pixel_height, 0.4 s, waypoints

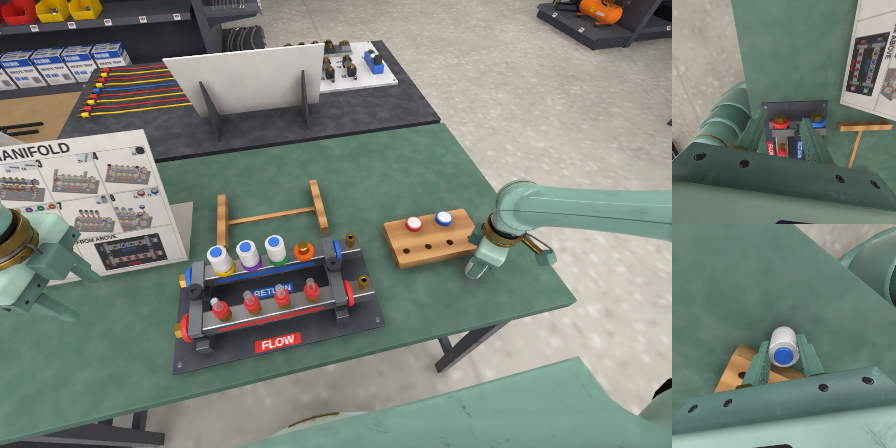R 317 600 343, 0 100 0, -54 0 -84, 35. L -370 409 186, -1 100 0, 5 0 100, 47. Base. Camera 631, 0 79 61, 100 0 0

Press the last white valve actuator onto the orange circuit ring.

R476264033501500501490 L078293223499501501500 B500500500
